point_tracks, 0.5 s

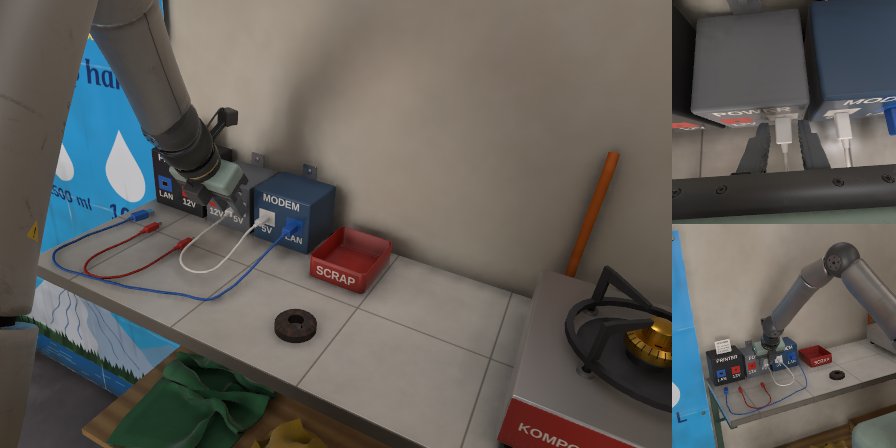R -184 -31 863, 19 49 85, 89 28 -36, 29. Camera 464, 8 -87 -48
0: (201.2, 165.7, 0.761)
1: (219.1, 201.9, 0.872)
2: (241.4, 209.4, 0.854)

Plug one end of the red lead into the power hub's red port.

0: (162.2, 154.9, 0.715)
1: (188.5, 194.8, 0.826)
2: (210.4, 203.2, 0.806)
